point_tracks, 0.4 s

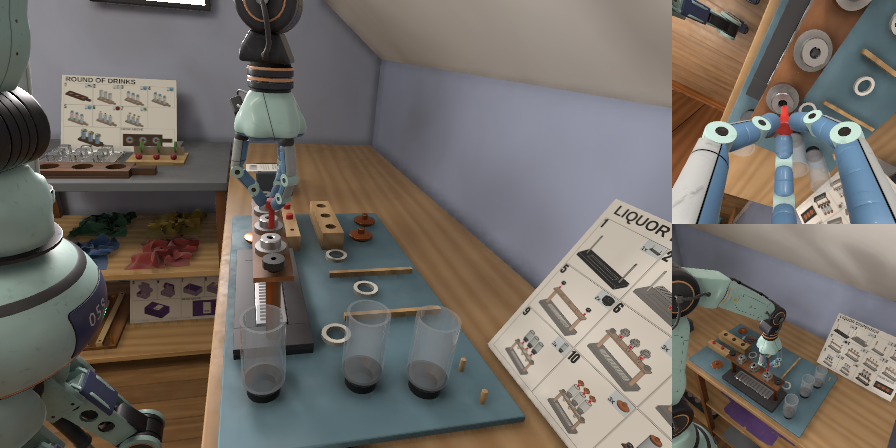R -95 -40 586, -6 91 42, 98 -2 21, 12, tips 0 -13 146, 12 7 146, -13 7 147. Base. Camera 449, 7 -91 -41
0: (269.7, 111.5, 0.536)
1: (258.9, 195.6, 0.583)
2: (280.9, 195.4, 0.589)
3: (0.000, -0.013, 0.146)
4: (0.012, 0.007, 0.146)
5: (-0.013, 0.007, 0.147)
base: (0.000, 0.000, 0.000)

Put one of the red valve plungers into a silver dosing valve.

0: (269.5, 119.0, 0.539)
1: (262.7, 202.3, 0.586)
2: (276.5, 202.1, 0.590)
3: (0.000, -0.003, 0.141)
4: (-0.001, 0.000, 0.139)
5: (0.002, -0.001, 0.139)
